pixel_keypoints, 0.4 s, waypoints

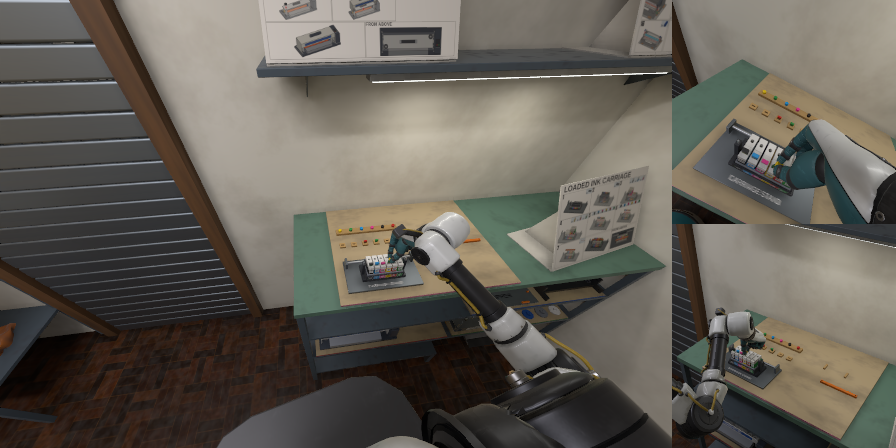R 172 102 689, -24 78 58, -15 -62 77, 0, tips 15 38 125, 16 55 126, 7 44 66, -10 41 59, -21 40 54. Base. Camera 665, 0 -72 -69

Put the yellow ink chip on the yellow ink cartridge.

R572505499555553503553545502t501508498i501491497m500500500r500500500l501500500 B500500500
